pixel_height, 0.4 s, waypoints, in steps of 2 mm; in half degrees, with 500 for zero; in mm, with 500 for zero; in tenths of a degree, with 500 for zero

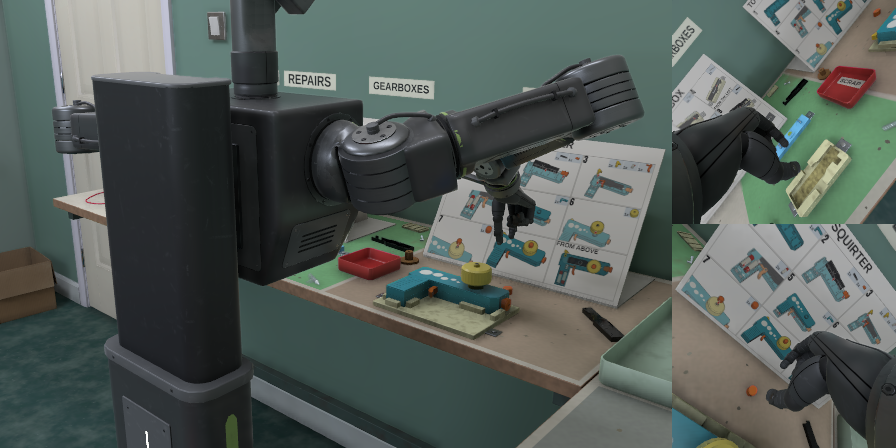R 322 405 1261, -1 100 0, 67 1 74, 20, tips 12 17 104, 13 62 105, 5 36 63, -8 34 55, -18 33 50. L -128 386 1462, 0 100 0, -84 0 -55, 13, tips 13 -21 104, 13 -58 105, 6 -36 62, -9 -33 55, -18 -33 50. Base. Camera 1323, 0 29 96, 100 1 0

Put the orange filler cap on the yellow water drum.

R508262432501499499499t500500500i500500500m500500500r500500500l500500499 L277201468500500500501i500500500m500500500r500500500l500500500 B500501499
